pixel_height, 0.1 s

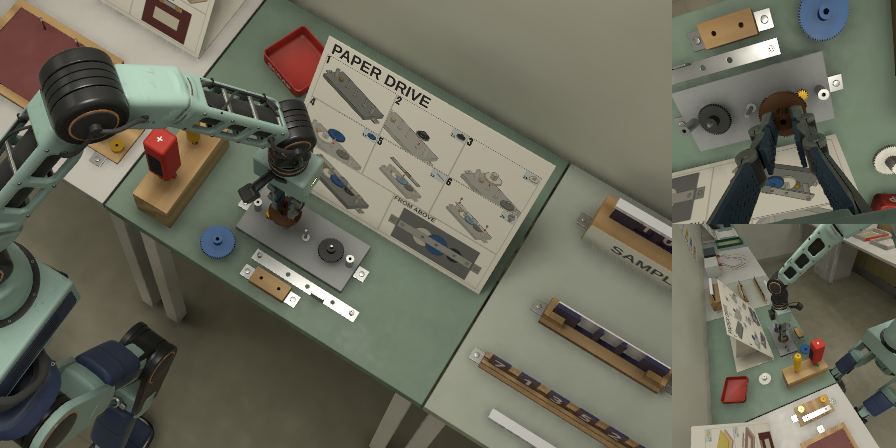R 10 1655 689, -1 100 0, -84 0 54, 18. Base. Camera 1746, 5 93 37, 100 -6 0

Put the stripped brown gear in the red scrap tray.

R275184096500500500482
